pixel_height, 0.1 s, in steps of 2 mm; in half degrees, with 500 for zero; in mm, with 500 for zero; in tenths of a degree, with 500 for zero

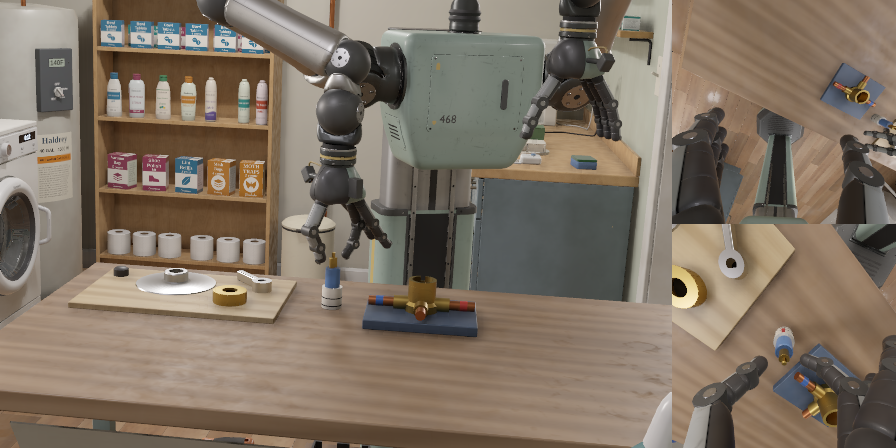R 13 415 1605, 0 100 1, 77 0 64, 36, tips 0 -28 145, 23 103 129, 0 26 146, -23 97 134. L 390 201 1631, 0 100 0, -96 0 -27, 126, tips 0 76 145, 23 -74 147, 0 -74 147, -23 -74 147. Base. Camera 1393, 1 22 97, 100 -4 0

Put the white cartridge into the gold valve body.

R332264477500500500490t500502500i500500501m500498500r500505495 L568129596 B500500500
